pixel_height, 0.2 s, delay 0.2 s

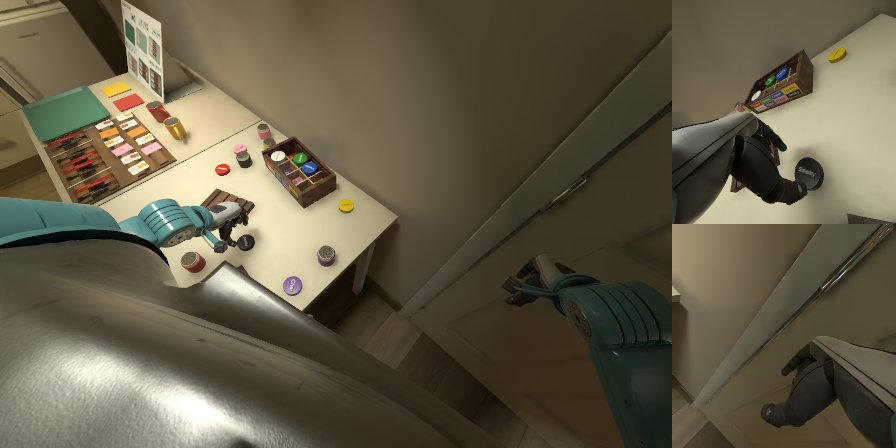R 371 478 154, 0 100 1, 61 -1 80, 33, tips 16 14 124, 15 79 125, 6 44 74. L -263 556 332, 0 100 0, -25 0 -97, 34, tips 15 -13 124, 15 -80 125, 6 -44 74. Base. Head 31 57. Camera 620, 0 84 54, 100 0 0

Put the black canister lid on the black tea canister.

R517286142500500500499t500500500i500500500m500500500 L244240016500501499507t500505500i500495500m500500500 B500500500
